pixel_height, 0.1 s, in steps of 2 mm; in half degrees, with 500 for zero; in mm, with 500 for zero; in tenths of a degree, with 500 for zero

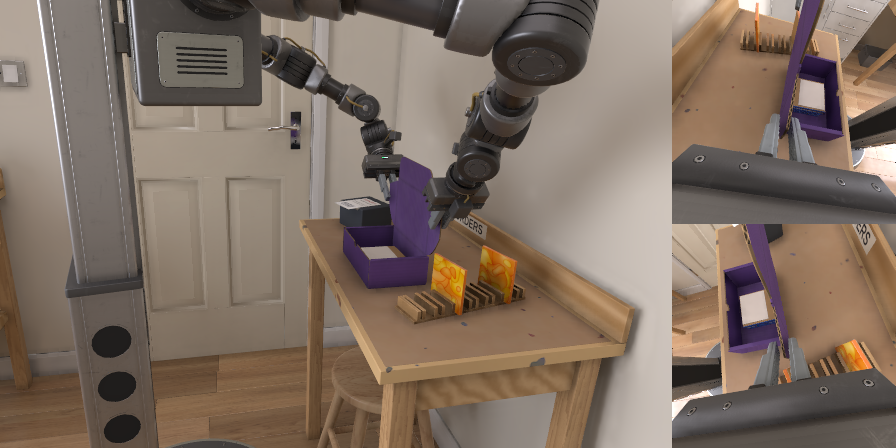R 223 301 954, -13 79 60, 97 -1 23, 15. L 157 320 1235, 18 64 -74, -97 1 -23, 14. Base. Camera 1260, 1 31 95, 100 -4 0

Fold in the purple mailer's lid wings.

R438221480500500500497 L391194470500500500497 B500500500
